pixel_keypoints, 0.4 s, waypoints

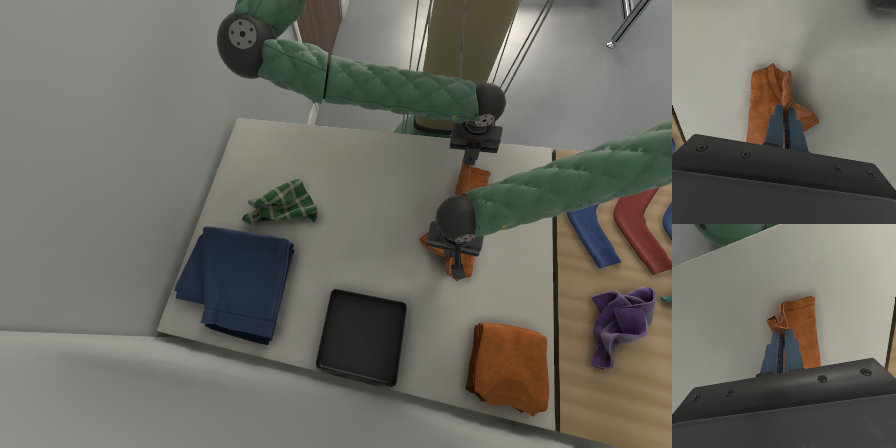R 366 -175 868, 25 38 89, 92 19 -34, 5. L 284 68 788, 24 38 89, -92 -20 33, 5. Base. Camera 881, -13 -35 -93

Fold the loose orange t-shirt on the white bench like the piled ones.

R652355468639399471653400465 L630513463621539467635543460 B500500500
